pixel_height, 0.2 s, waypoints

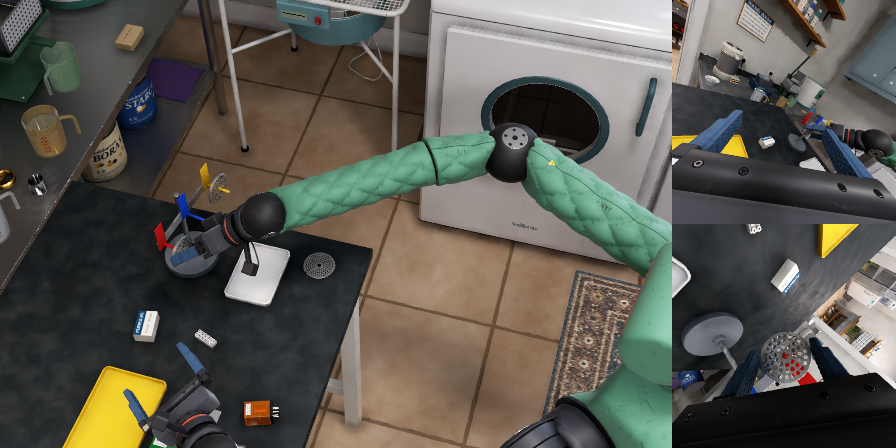R -356 1550 1147, -81 59 2, -39 -50 -77, 69. L -359 1443 811, -56 7 82, 76 -33 55, 110. Camera 1711, -3 79 62, 100 4 0

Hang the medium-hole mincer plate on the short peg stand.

R185251161500500500490 L156372268500500500500
